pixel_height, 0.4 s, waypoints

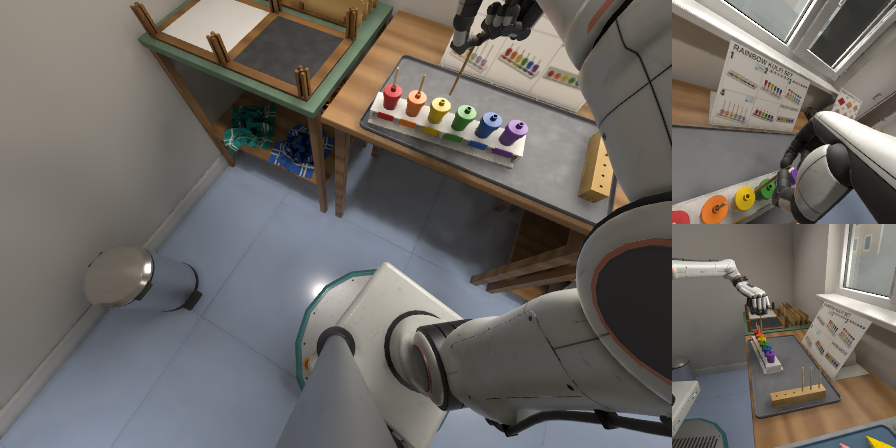R 270 321 495, 10 99 4, 92 -11 38, 0, tips 24 55 154, 26 78 157, 9 63 96, -14 58 85, -31 57 77. Base. Camera 550, 0 93 37, 100 0 0

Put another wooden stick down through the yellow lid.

R469049226500500501500t500503499i500497499m500499500r500500500l501500500 B500500500
